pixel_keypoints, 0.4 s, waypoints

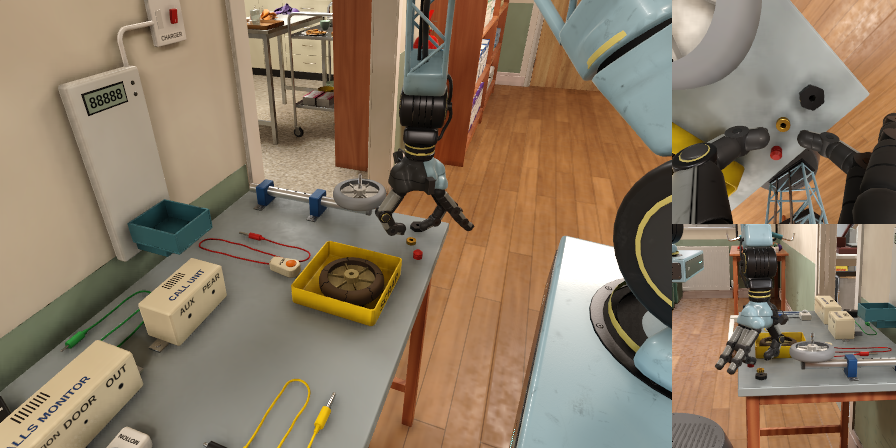R 169 13 969, 2 85 53, 96 -16 22, 33, tips 0 -30 158, 30 125 157, 0 27 160, -30 119 162. Camera 563, -2 -85 -53

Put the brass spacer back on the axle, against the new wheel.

R578449514563523513585518513t500500499i500500500m500500500r500506494
